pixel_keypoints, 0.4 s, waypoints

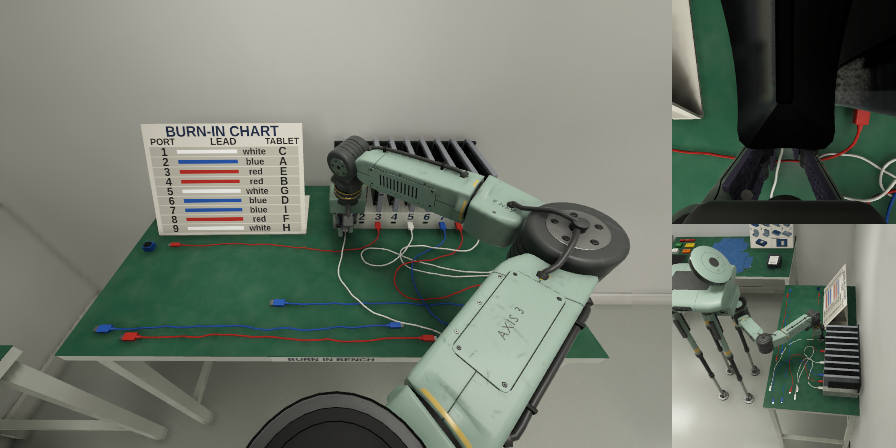R 27 8 734, 0 57 82, 100 1 0, 15. Base. Head 0 43. Camera 1352, 0 -73 -69

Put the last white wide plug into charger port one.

R510456513505498512512498512 B500500500
